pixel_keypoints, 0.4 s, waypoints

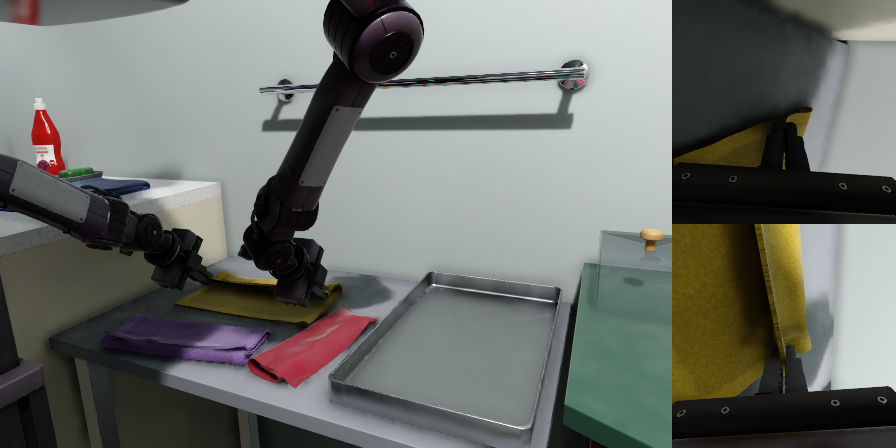R -29 128 948, 36 47 81, 26 -88 39, 3. L -275 113 1051, 36 47 80, 27 -88 40, 3. Base. Camera 1104, -4 -97 -25

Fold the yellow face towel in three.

R457561499481612496485586501 L334540500372567502367589497 B501501500
